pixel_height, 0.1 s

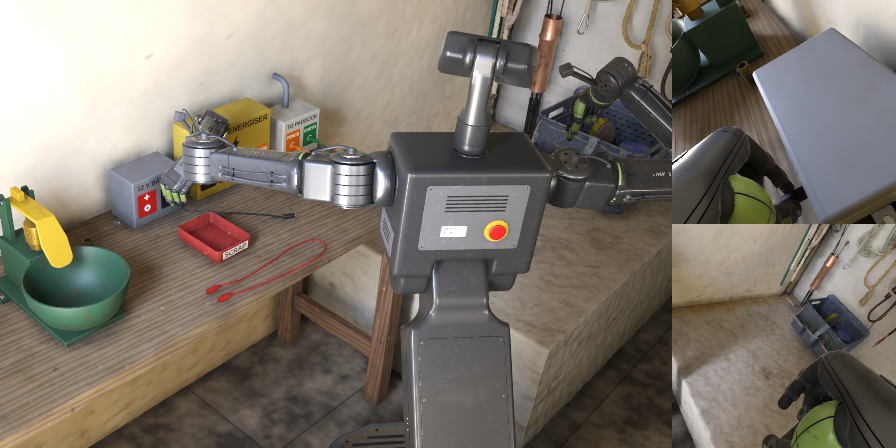R 621 860 1780, -17 99 3, 17 0 99, 15, tips 15 26 124, 15 69 125, 6 43 74, -10 40 66, -21 39 60. L -313 1123 1783, -4 96 26, 67 -17 72, 0, tips 15 -36 124, 16 -57 126, 6 -45 63, -10 -43 56, -22 -42 51. Base. Camera 1181, 4 55 84, 100 -8 0

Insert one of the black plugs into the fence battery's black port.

R569130322500500500499t500500500i500500500m500500500r500500500l501500500 L175198057500500500501t503483494i503519493m500500500r500500500l501501501 B500500500
